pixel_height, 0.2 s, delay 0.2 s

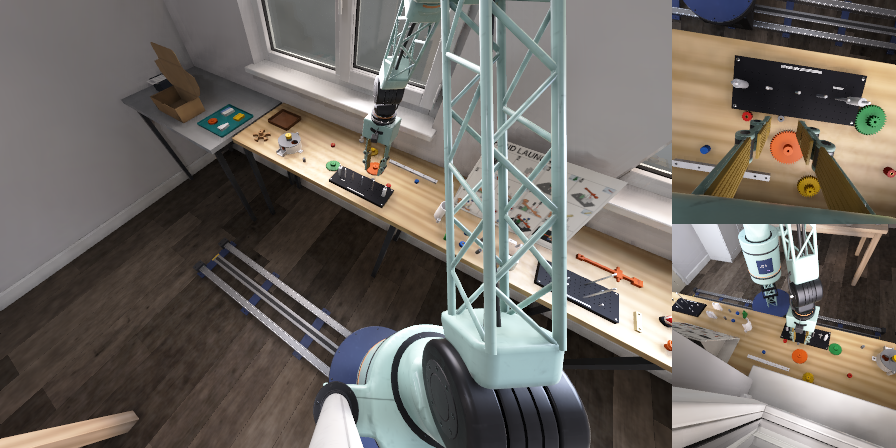R 173 723 770, 0 100 0, -83 0 55, 52. Base. Camera 804, 0 84 54, 100 0 0

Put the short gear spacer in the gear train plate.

R373167077499500500482 B500500500
